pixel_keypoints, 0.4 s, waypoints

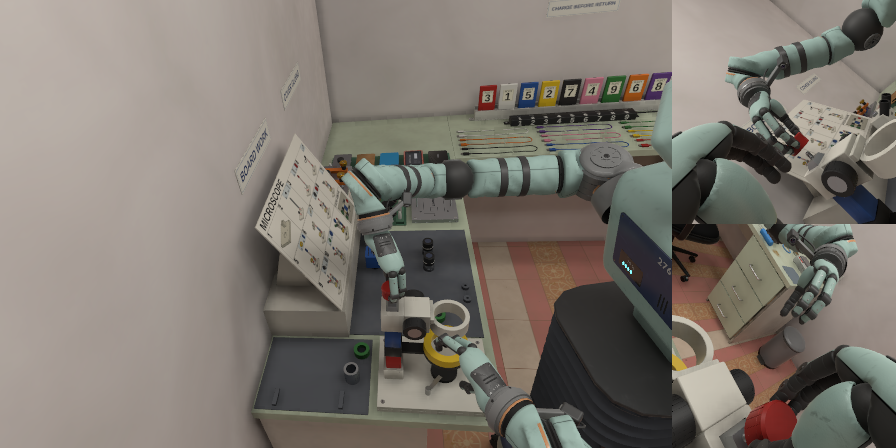R 106 120 786, 10 78 62, 22 59 -78, 28, tips 14 18 104, 18 58 105, 3 59 105. L 190 225 668, -21 28 94, 43 89 -17, 54, tips 12 -6 105, 17 -73 105, 3 -73 105. Base. Camera 1681, -12 -78 -62

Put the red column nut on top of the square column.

R558523499553584495558603510t501516496i500492498m500495499 L659713499629744499605674500t500500500i500500500m500500500 B500500500
